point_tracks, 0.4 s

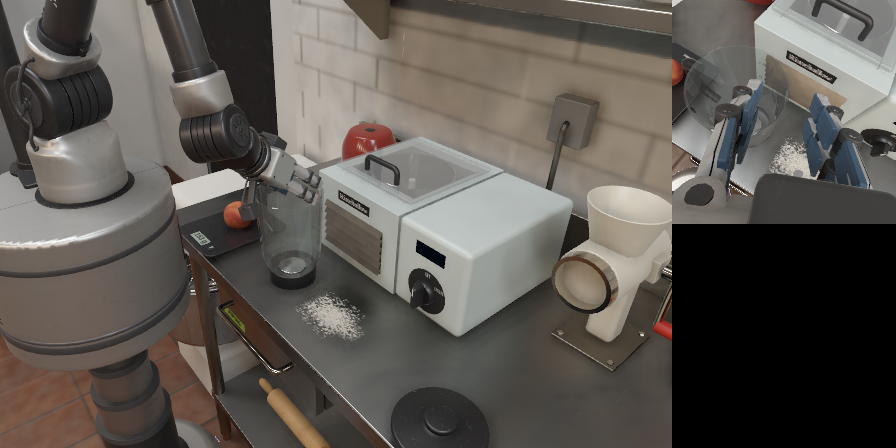R -69 -70 934, 36 20 91, 86 30 -41, 50. Camera 687, 0 -85 -52
0: (264.3, 164.1, 0.825)
1: (280.9, 178.8, 0.948)
2: (313.2, 189.4, 0.920)

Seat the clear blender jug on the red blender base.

0: (283.9, 177.7, 0.885)
1: (298.9, 190.3, 1.007)
2: (327.0, 199.9, 0.980)
